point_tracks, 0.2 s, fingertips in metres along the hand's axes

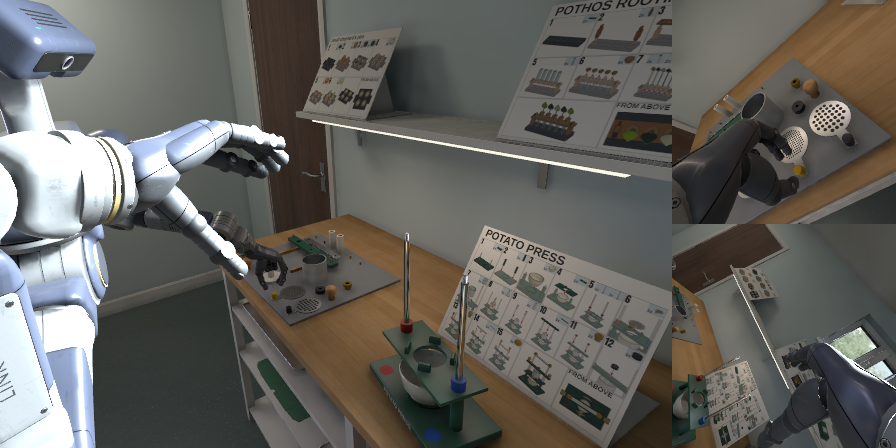R -85 -11 411, 62 48 63, 10 -84 53, 96, tips 15 -12 123, 21 106 124, 4 106 125, -13 107 122, -28 104 102. L -190 176 1250, 6 93 36, -84 25 -49, 30, tips 15 -24 125, 24 -70 126, 6 -69 125, -10 -40 66, -22 -39 60. Base. Camera 675, -6 -93 -37
0: (137.1, 138.4, 0.336)
1: (235.0, 265.0, 0.380)
2: (260.5, 166.9, 0.442)
3 thumb: (0.015, -0.012, 0.123)
4 index: (0.021, 0.106, 0.124)
5 middle: (0.004, 0.106, 0.125)
6 ring: (-0.013, 0.107, 0.122)
7 little: (-0.028, 0.104, 0.102)
10: (266.7, 245.5, 1.207)
11: (263.8, 284.7, 1.238)
12: (279.1, 279.5, 1.263)
13 thumb: (0.015, -0.024, 0.125)
14 index: (0.024, -0.070, 0.126)
15 middle: (0.006, -0.069, 0.125)
16 ring: (-0.010, -0.040, 0.066)
17 little: (-0.022, -0.039, 0.060)
base: (0.000, 0.000, 0.000)

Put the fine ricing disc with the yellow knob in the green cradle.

0: (137.6, 138.5, 0.336)
1: (235.2, 265.0, 0.380)
2: (260.8, 166.9, 0.442)
10: (267.8, 251.4, 1.215)
11: (264.6, 290.2, 1.246)
12: (279.7, 285.0, 1.271)
14 index: (0.024, -0.069, 0.126)
17 little: (-0.021, -0.039, 0.059)
